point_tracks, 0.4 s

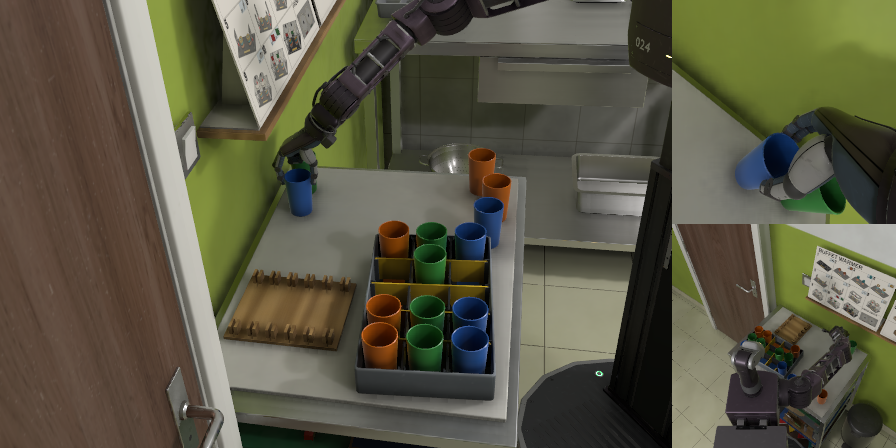R -77 -92 1594, 7 81 58, -97 -8 22, 47, tips 13 9 105, 20 69 105, 5 69 105, -8 33 53, -17 33 48. Base. Camera 934, -7 -81 -58
0: (291.3, 125.8, 1.525)
1: (313.1, 178.8, 1.586)
2: (281.4, 176.8, 1.601)
3: (0.013, 0.009, 0.105)
4: (0.020, 0.069, 0.105)
5: (0.005, 0.069, 0.105)
6: (-0.008, 0.033, 0.053)
7: (-0.017, 0.033, 0.048)
base: (0.000, 0.000, 0.000)

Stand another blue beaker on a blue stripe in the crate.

0: (291.0, 104.8, 1.490)
1: (309.9, 159.5, 1.554)
2: (284.5, 158.3, 1.565)
3: (0.014, 0.024, 0.103)
4: (0.019, 0.061, 0.104)
5: (0.005, 0.059, 0.103)
6: (-0.008, 0.033, 0.051)
7: (-0.017, 0.033, 0.046)
